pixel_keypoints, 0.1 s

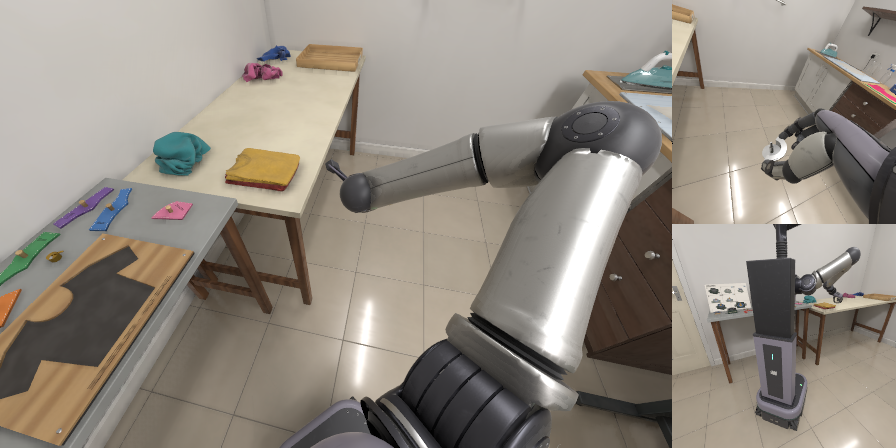R 76 -63 661, -24 24 94, 85 -41 32, 22, tips 13 16 104, 13 63 105, 5 37 58, -8 34 52. Base. Camera 1394, 0 -65 -76

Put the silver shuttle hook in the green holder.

R549433502525464505533459498t500504499i500496499m500500500r500500500 B484518517
